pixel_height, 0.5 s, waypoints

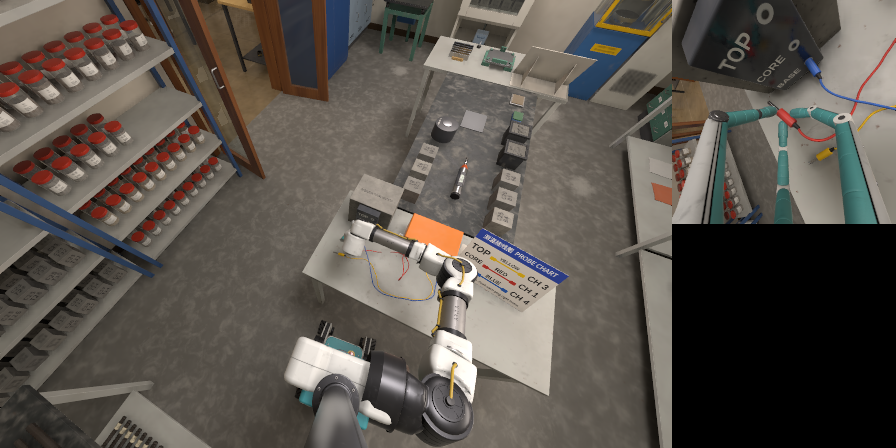R 76 1084 557, 3 80 60, -6 60 -80, 19, tips 0 -19 199, 13 10 199, -11 5 198. Base. Camera 1195, 0 87 49, 100 0 0

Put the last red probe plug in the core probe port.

R363235125500542499484t500500500i494497498m505501499 B500500500
